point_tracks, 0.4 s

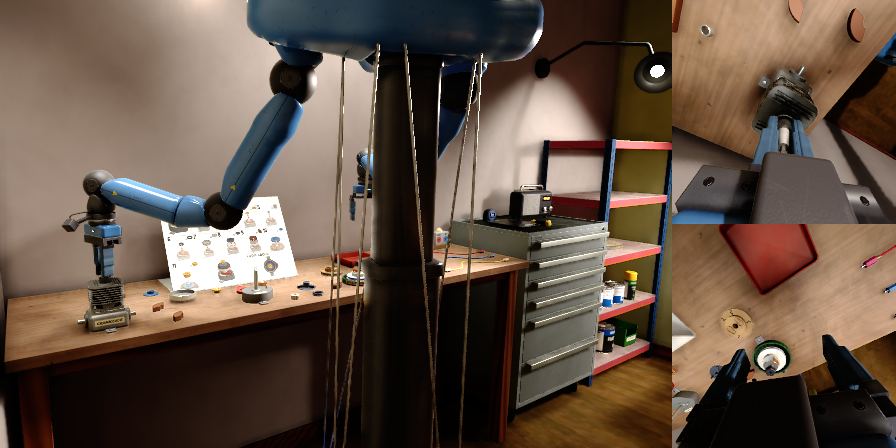R 114 -27 1825, -1 99 15, 97 -2 23, 94. L -600 121 1237, -1 99 15, 81 10 -58, 18. Base. Camera 464, 1 -99 -15
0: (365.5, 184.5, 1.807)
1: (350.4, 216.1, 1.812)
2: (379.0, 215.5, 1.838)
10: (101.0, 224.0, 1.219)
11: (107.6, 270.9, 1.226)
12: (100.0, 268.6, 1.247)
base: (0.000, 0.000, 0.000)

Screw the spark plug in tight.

0: (365.5, 184.5, 1.807)
1: (350.4, 216.2, 1.812)
2: (379.0, 215.6, 1.838)
10: (101.0, 224.2, 1.219)
11: (101.0, 272.4, 1.211)
12: (106.5, 267.4, 1.262)
